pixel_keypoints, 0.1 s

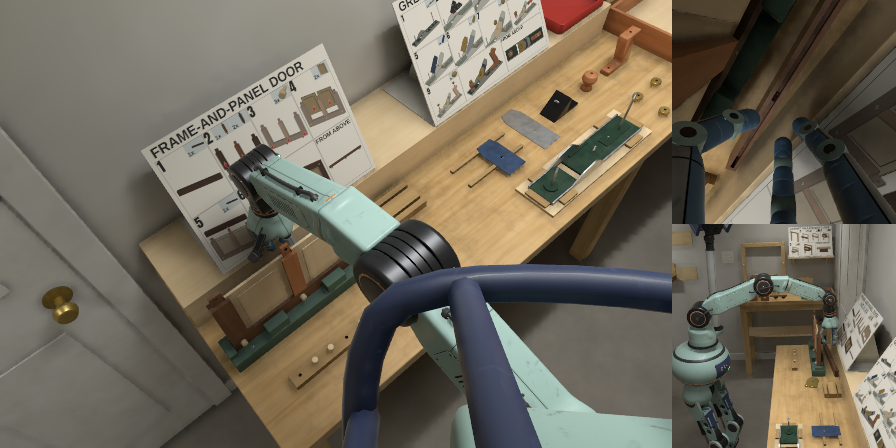R -118 41 1095, 5 50 86, -71 -59 39, 29, tips 0 -33 146, 11 12 155, -16 8 156. Base. Camera 1890, -10 -56 -82

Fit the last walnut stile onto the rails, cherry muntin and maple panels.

R437497522451547524437528520t500502499i500500500m500500500 B500500500
